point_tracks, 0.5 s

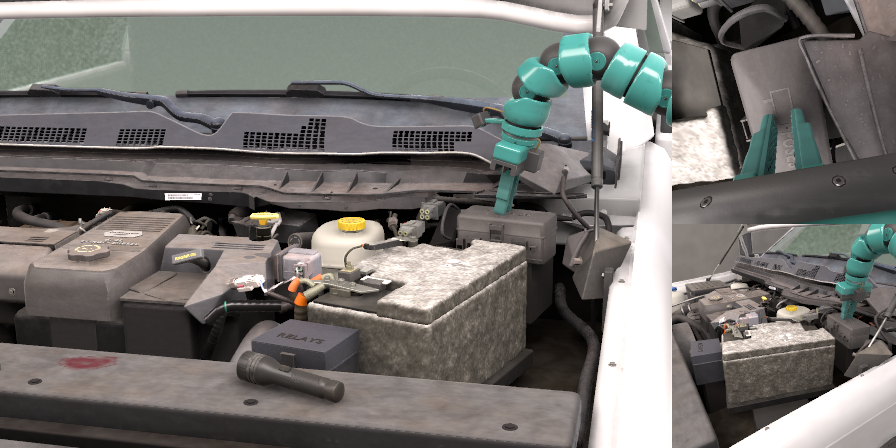R 294 -32 1967, -17 92 36, 47 -24 85, 16. Camera 1657, -3 -97 -26
0: (518.0, 140.1, 1.924)
1: (498.9, 207.0, 1.951)
2: (505.9, 202.3, 1.982)

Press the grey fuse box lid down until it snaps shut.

0: (516.0, 133.6, 1.922)
1: (497.9, 201.0, 1.949)
2: (504.8, 196.5, 1.979)
